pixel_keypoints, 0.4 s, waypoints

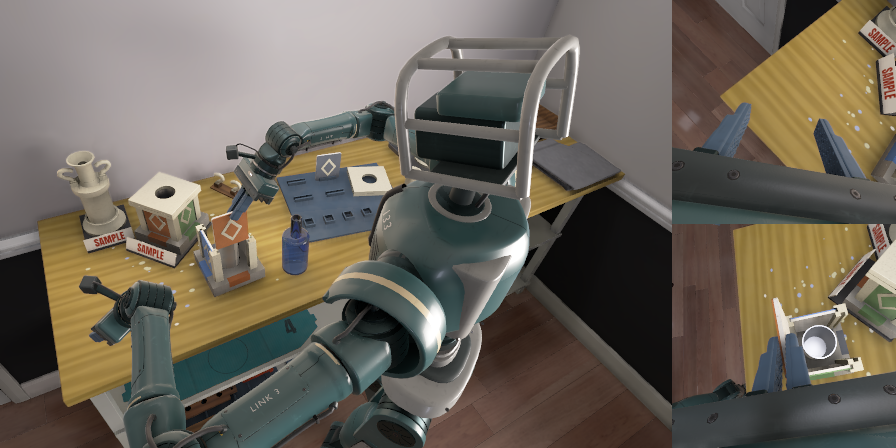R -235 -26 1026, -58 76 30, -53 -63 57, 6. L -441 190 876, -65 30 70, 44 -61 66, 70. Base. Camera 968, 9 -71 -70

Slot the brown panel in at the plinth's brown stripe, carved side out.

R427427508402492507397482507 L297627500
